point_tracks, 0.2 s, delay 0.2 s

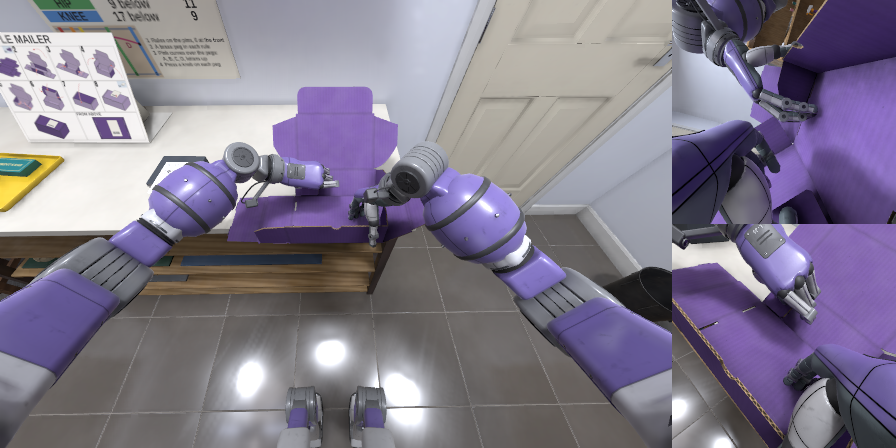R 65 9 546, -8 79 61, -37 -59 72, 92, tips 16 -5 125, 21 101 125, 4 104 125, -13 102 122. L -36 -106 615, 35 -1 94, -94 -7 35, 26, tips 16 -19 106, 16 -75 107, 6 -44 74, -10 -40 66. Base. Head 0 56. Camera 492, 0 -56 -83
0: (370.0, 182.4, 0.473)
1: (373.1, 241.7, 0.506)
2: (351.7, 213.9, 0.586)
3: (0.016, -0.005, 0.125)
4: (0.021, 0.101, 0.125)
5: (0.004, 0.104, 0.125)
6: (-0.013, 0.102, 0.122)
10: (300.2, 176.3, 0.503)
11: (314.2, 184.1, 0.623)
12: (329.4, 184.3, 0.607)
13: (0.016, -0.019, 0.106)
14: (0.016, -0.075, 0.107)
15: (0.006, -0.044, 0.074)
16: (-0.010, -0.040, 0.066)
base: (0.000, 0.000, 0.000)
head: (0.001, 0.978)

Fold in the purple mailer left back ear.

0: (369.3, 185.7, 0.483)
1: (373.1, 244.2, 0.511)
2: (352.0, 218.0, 0.593)
3: (0.015, -0.003, 0.125)
5: (0.003, 0.105, 0.127)
6: (-0.013, 0.102, 0.121)
10: (282.2, 173.4, 0.485)
11: (303.7, 182.2, 0.603)
12: (318.5, 181.7, 0.584)
14: (0.016, -0.075, 0.108)
16: (-0.010, -0.040, 0.065)
